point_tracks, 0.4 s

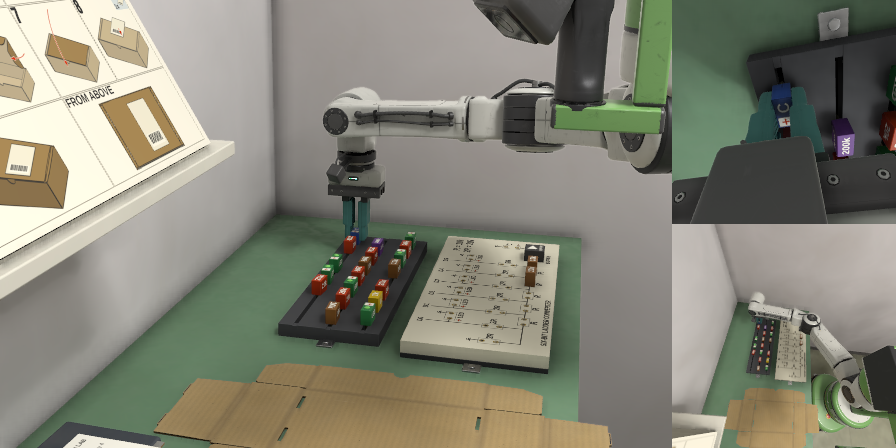R 37 15 1654, 0 95 31, 97 7 -24, 15. Base. Camera 530, 0 -95 -30
0: (355.7, 167.2, 1.618)
1: (346.1, 230.4, 1.658)
2: (364.8, 231.9, 1.650)
base: (0.000, 0.000, 0.000)

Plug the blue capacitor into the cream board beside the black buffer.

0: (356.1, 158.5, 1.613)
1: (350.4, 222.4, 1.652)
2: (361.1, 223.2, 1.647)
